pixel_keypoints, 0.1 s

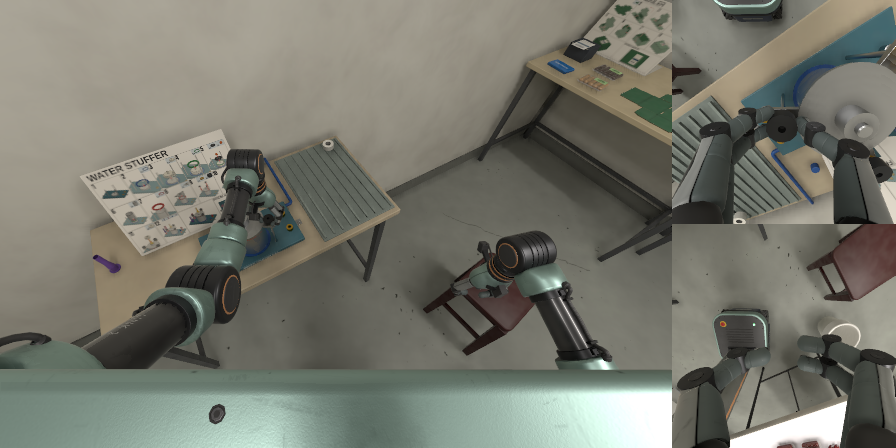R 347 176 699, 0 53 85, 100 -6 4, 26, tips 0 -22 130, 12 21 131, -12 21 131. L -211 -14 838, 0 55 84, -100 -5 4, 23, tips 0 20 145, 12 -19 146, -12 -22 146. Base. Head 0 57. Camera 1654, 0 -54 -84

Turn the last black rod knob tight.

R656574500622601500642599501t500499501i500500500m500500500 L422453501427487505435492498t500485494i500510497m500511497 B500500500
